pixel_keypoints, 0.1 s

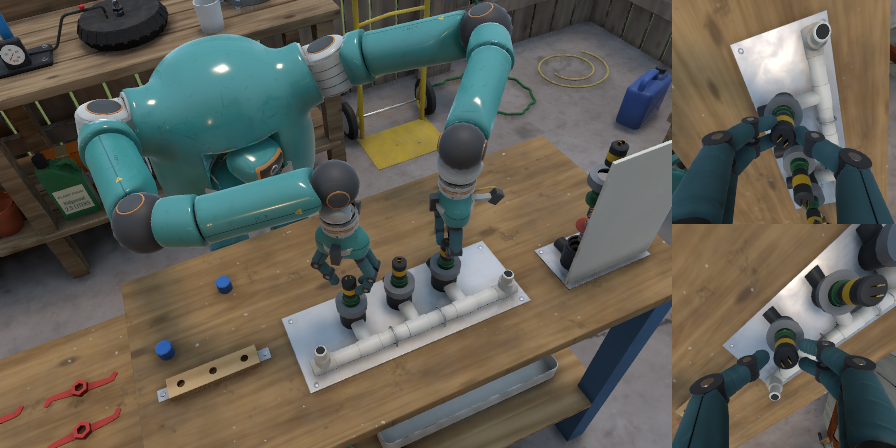R 20 101 922, 9 68 73, 96 14 -25, 31, tips 0 -25 145, 12 24 147, -12 24 147. L 209 38 963, 7 67 74, 4 74 -67, 16, tips 0 18 145, 12 -15 146, -12 -15 146. Base. Camera 1725, -9 -67 -73

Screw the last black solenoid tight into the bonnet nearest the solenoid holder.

R505517500497588490524578509t500500500i500501500m500500500 L617462499608535504612524492t500471484i500523489m500525488 B500500500
